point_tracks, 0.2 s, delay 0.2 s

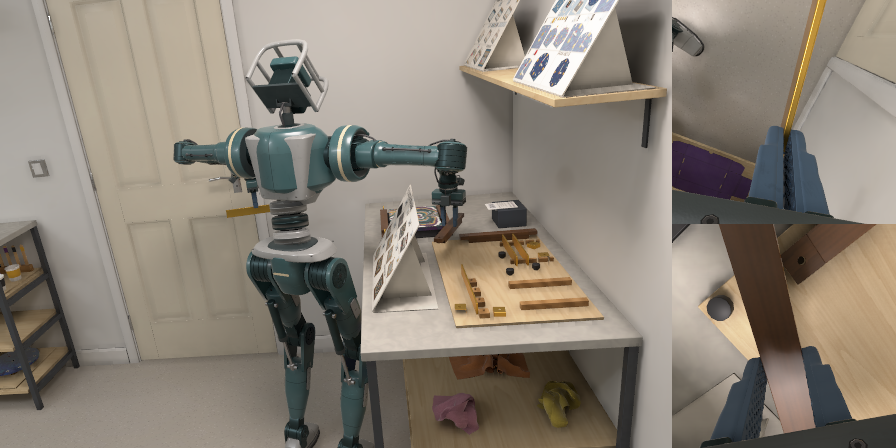R 409 -4 1901, 11 94 32, 88 6 -48, 29. L -358 -85 2360, 10 94 33, -14 -32 94, 4. Base. Camera 770, -11 -94 -33
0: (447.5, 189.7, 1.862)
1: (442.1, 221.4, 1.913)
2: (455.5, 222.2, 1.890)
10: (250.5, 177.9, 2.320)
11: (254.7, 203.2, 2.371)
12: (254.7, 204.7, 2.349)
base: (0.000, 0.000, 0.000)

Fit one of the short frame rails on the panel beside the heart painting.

0: (434.5, 185.1, 1.939)
1: (432.2, 214.8, 1.995)
2: (439.4, 217.1, 1.963)
10: (250.4, 177.9, 2.320)
11: (254.6, 203.2, 2.369)
12: (254.6, 204.5, 2.350)
